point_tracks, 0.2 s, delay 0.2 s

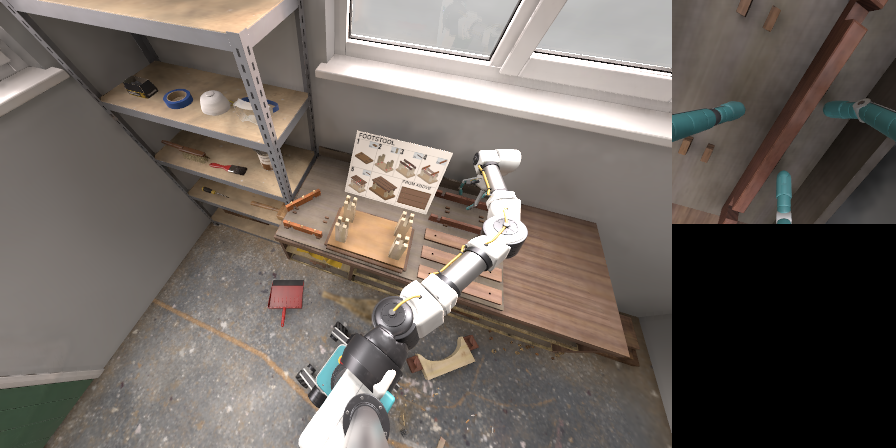R 652 -119 1093, 9 40 91, 35 -87 34, 84, tips 0 -48 199, 42 24 200, -42 24 200. Base. Head -50 60. Camera 948, 0 -49 -87
0: (481.0, 185.1, 0.983)
1: (467.1, 207.7, 1.075)
2: (470.1, 189.9, 1.111)
3: (0.000, -0.048, 0.199)
4: (0.042, 0.024, 0.200)
5: (-0.042, 0.024, 0.200)
base: (0.000, 0.000, 0.000)
head: (-0.872, 1.047)

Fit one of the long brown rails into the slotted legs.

0: (479.5, 186.7, 0.993)
1: (465.8, 209.0, 1.085)
2: (468.9, 191.3, 1.120)
4: (0.042, 0.025, 0.200)
